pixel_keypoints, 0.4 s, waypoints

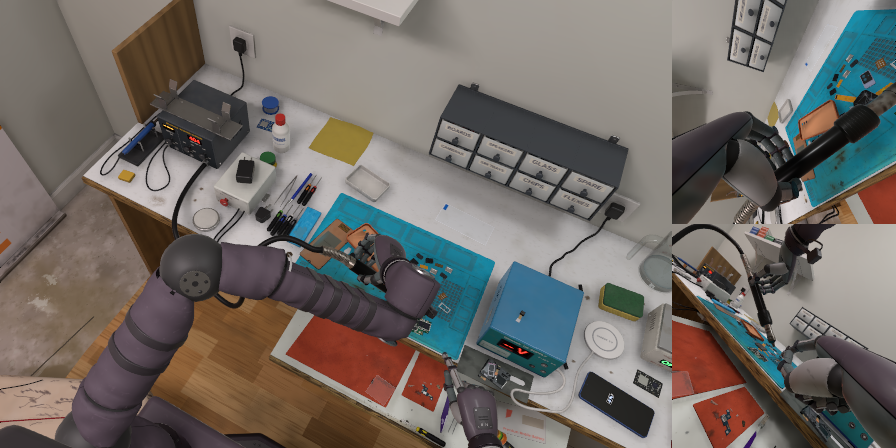R 255 365 1121, -8 -3 100, -1 -100 -3, 0, tips 35 89 106, 29 118 140, 6 32 67, -9 29 61, -21 30 56. L 64 100 1122, -54 28 79, -37 77 -52, 24, tips 16 -22 140, 22 -61 141, 4 -61 141, -12 -60 136, -28 -57 121. Camera 1932, 6 -54 -84

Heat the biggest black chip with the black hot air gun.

R633779500t500500500m500500500r500500500l500500501 L559555513521579514525563507t500472492i498517494m500508497r501503499
